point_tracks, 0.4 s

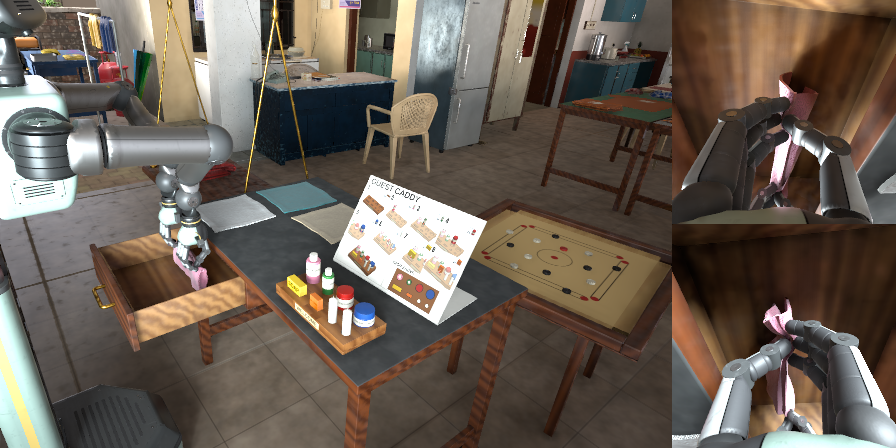R -460 131 1479, -3 90 43, -79 24 -56, 1, tips 0 -1 141, 23 11 144, 0 18 147, -23 10 144. L -565 65 1597, -3 89 45, 79 -25 56, 0, tips 0 8 143, 23 -3 143, 0 -10 148, -23 0 145. Base. Camera 1565, 4 -89 -45
0: (191.5, 230.2, 1.427)
1: (198.3, 261.9, 1.485)
2: (192.2, 263.7, 1.473)
3: (0.000, -0.001, 0.141)
4: (0.023, 0.011, 0.144)
5: (0.000, 0.018, 0.147)
6: (-0.023, 0.010, 0.144)
10: (171.5, 210.8, 1.543)
11: (178.7, 240.6, 1.603)
12: (173.1, 242.2, 1.592)
13: (0.000, 0.008, 0.143)
14: (0.023, -0.003, 0.143)
15: (0.000, -0.010, 0.148)
16: (-0.023, 0.000, 0.145)
base: (0.000, 0.000, 0.000)

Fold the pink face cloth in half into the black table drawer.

0: (180.3, 241.4, 1.418)
1: (187.5, 272.9, 1.475)
2: (181.5, 274.7, 1.464)
3: (0.000, 0.011, 0.134)
4: (0.023, 0.009, 0.143)
5: (0.000, 0.003, 0.142)
6: (-0.023, 0.007, 0.142)
10: (161.0, 221.0, 1.535)
11: (168.7, 250.6, 1.594)
12: (163.0, 252.2, 1.583)
13: (0.000, -0.007, 0.135)
14: (0.023, -0.003, 0.142)
15: (0.000, 0.006, 0.141)
16: (-0.023, 0.007, 0.142)
